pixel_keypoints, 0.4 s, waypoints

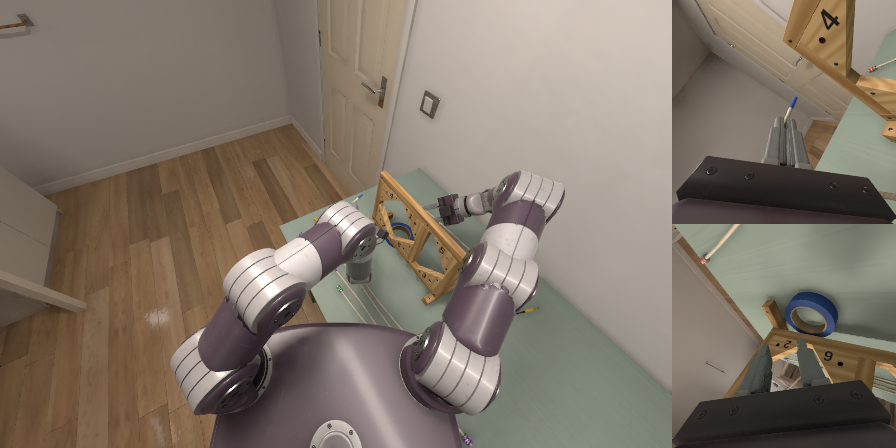R 314 -31 866, -65 17 74, 24 97 0, 36. L 56 -54 794, -3 -84 54, 39 48 78, 4. Base. Head 0 54. Camera 821, 0 -59 -81

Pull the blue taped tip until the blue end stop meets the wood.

R595467572563470562568491566 L523552595528510588527506600 B500500500
